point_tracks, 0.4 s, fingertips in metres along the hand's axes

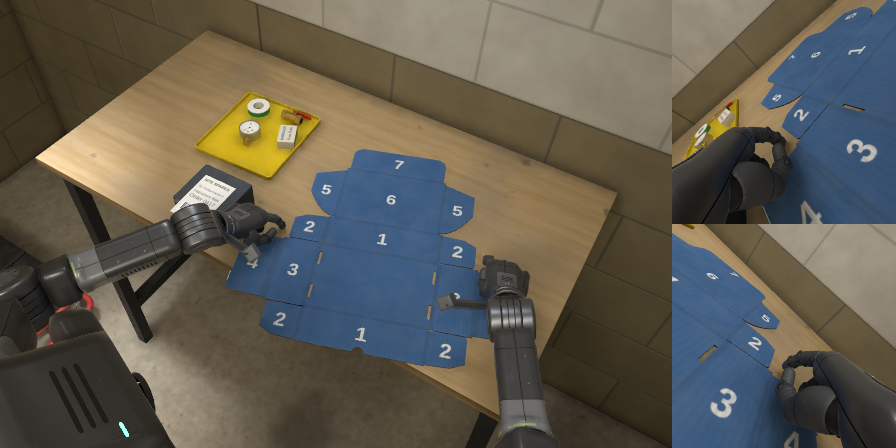R 292 131 1203, 6 40 92, 21 -90 38, 0, tips 33 78 95, 28 110 121, 5 40 64, -10 38 59, -22 38 54. L -155 43 1275, 8 54 84, -53 73 -42, 0, tips 32 -78 94, 29 -109 122, 6 -40 64, -9 -38 59, -22 -37 55. Base. Camera 1870, 0 -64 -77
0: (499.3, 271.1, 1.093)
1: (487.5, 296.7, 1.199)
2: (488.8, 286.9, 1.206)
3 thumb: (0.033, 0.078, 0.095)
4 index: (0.028, 0.110, 0.121)
5 middle: (0.005, 0.040, 0.064)
6 ring: (-0.010, 0.038, 0.059)
7 little: (-0.022, 0.038, 0.054)
10: (246.7, 211.3, 1.175)
11: (255.4, 248.1, 1.271)
12: (261.2, 240.7, 1.279)
13 thumb: (0.032, -0.078, 0.094)
14 index: (0.029, -0.109, 0.122)
15 middle: (0.006, -0.040, 0.064)
16 ring: (-0.009, -0.038, 0.059)
17 little: (-0.022, -0.037, 0.055)
base: (0.000, 0.000, 0.000)

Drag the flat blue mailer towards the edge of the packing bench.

0: (490.6, 276.1, 1.106)
1: (480.3, 300.9, 1.212)
2: (481.9, 291.1, 1.219)
3 thumb: (0.032, 0.078, 0.095)
4 index: (0.029, 0.109, 0.122)
10: (250.7, 219.0, 1.172)
11: (258.9, 255.3, 1.268)
12: (264.7, 247.9, 1.277)
15 middle: (0.006, -0.041, 0.064)
17 little: (-0.022, -0.037, 0.056)
